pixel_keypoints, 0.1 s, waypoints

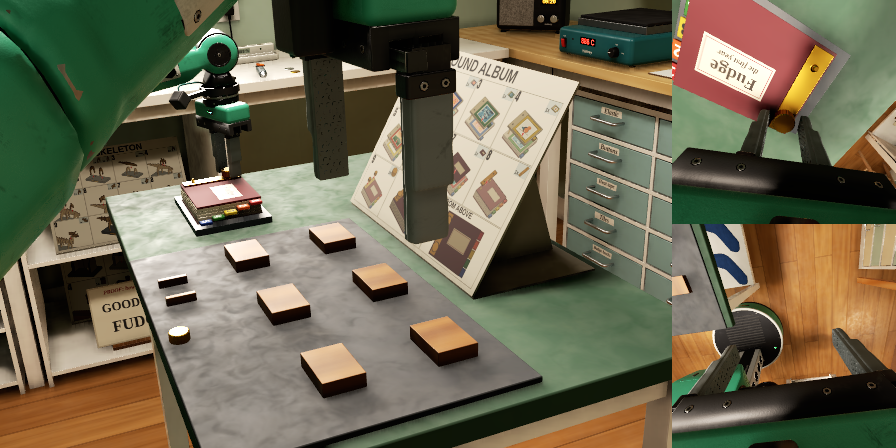R 20 -22 441, 6 93 36, 40 31 -86, 110. L -195 -102 1432, 6 93 36, -64 -25 73, 35. Camera 474, -6 -93 -36

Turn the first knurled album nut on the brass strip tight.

R525120500491398500593492500 L385318500377416488406415511
